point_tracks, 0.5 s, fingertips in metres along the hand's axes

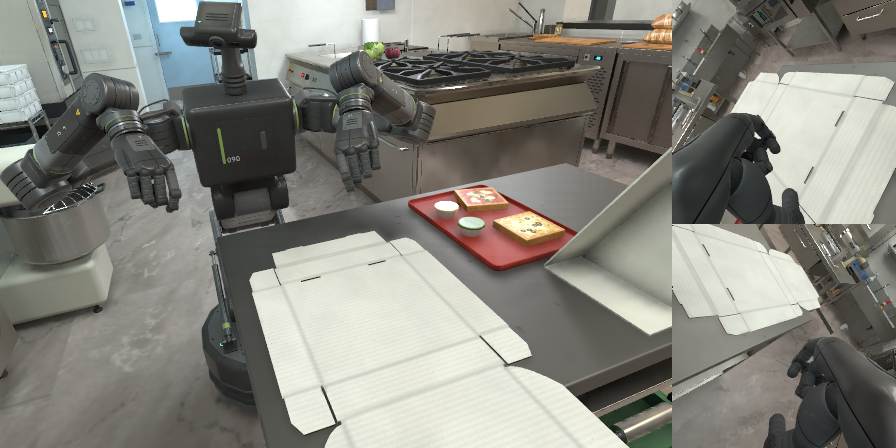R -307 -22 741, 2 95 31, 73 20 -66, 28, tips 16 17 108, 17 76 108, 6 44 74, -10 40 66, -21 39 59. L 35 -64 773, 18 92 35, 16 -38 91, 27, tips 16 -18 107, 16 -76 107, 6 -44 74, -10 -40 66, -21 -39 59. Base. Camera 1279, -6 -89 -46
0: (150.6, 142.1, 0.704)
1: (155.3, 208.4, 0.757)
2: (167.7, 213.3, 0.726)
3 thumb: (0.016, 0.017, 0.108)
4 index: (0.017, 0.076, 0.108)
5 middle: (0.006, 0.044, 0.074)
6 ring: (-0.010, 0.040, 0.066)
7 little: (-0.021, 0.039, 0.059)
10: (343.0, 123.1, 0.730)
11: (355.7, 184.6, 0.794)
12: (352.6, 192.5, 0.751)
13 thumb: (0.016, -0.018, 0.107)
14 index: (0.016, -0.076, 0.107)
15 middle: (0.006, -0.044, 0.074)
16 ring: (-0.010, -0.040, 0.066)
17 little: (-0.021, -0.039, 0.059)
base: (0.000, 0.000, 0.000)

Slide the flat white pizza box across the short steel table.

0: (197.9, 172.0, 0.682)
1: (195.4, 242.1, 0.719)
2: (216.4, 244.5, 0.697)
3 thumb: (0.016, 0.017, 0.107)
4 index: (0.017, 0.077, 0.108)
5 middle: (0.005, 0.044, 0.074)
6 ring: (-0.010, 0.040, 0.067)
7 little: (-0.021, 0.039, 0.060)
10: (380.3, 147.6, 0.736)
11: (396.9, 208.4, 0.787)
12: (388.6, 216.6, 0.748)
13 thumb: (0.016, -0.017, 0.106)
14 index: (0.016, -0.076, 0.108)
15 middle: (0.006, -0.044, 0.075)
17 little: (-0.022, -0.038, 0.060)
